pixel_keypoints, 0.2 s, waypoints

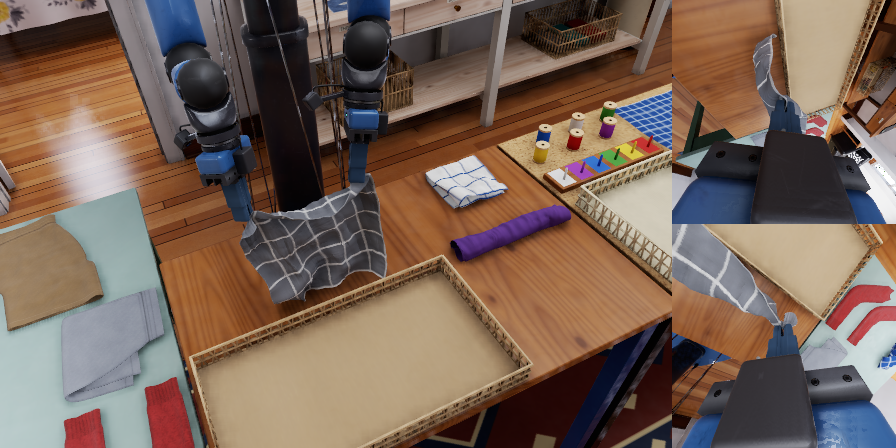R -159 -19 906, 19 87 46, -35 50 -79, 2. L 37 -89 958, -6 92 38, 7 39 -92, 2. Base. Camera 872, -7 -71 -70

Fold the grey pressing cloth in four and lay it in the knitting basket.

R387393539409483534404490539 L519336536516434536515430531 B500500500
